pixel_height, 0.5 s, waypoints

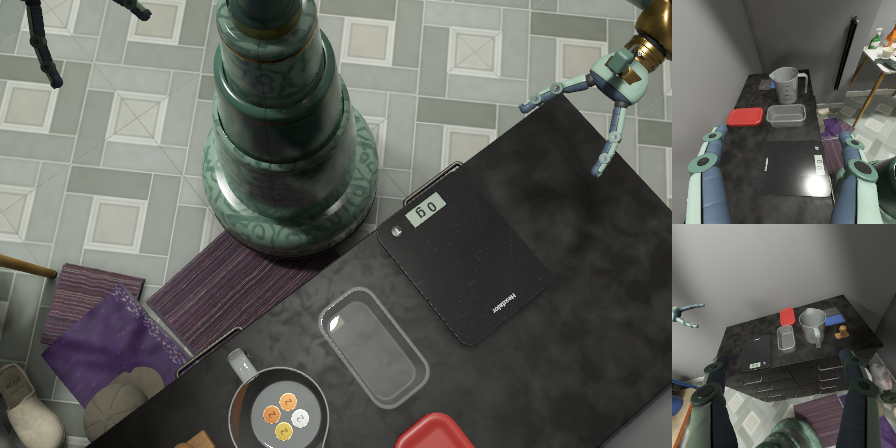R -206 537 309, 58 47 -66, -80 22 -55, 83, tips 0 -49 96, 0 49 97. L 237 639 266, -64 46 -62, -61 18 77, 83, tips 0 50 96, 0 -49 97. Camera 978, 1 97 26, 100 -1 0

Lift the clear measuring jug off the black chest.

L524148340511500498459t500474503i500538501
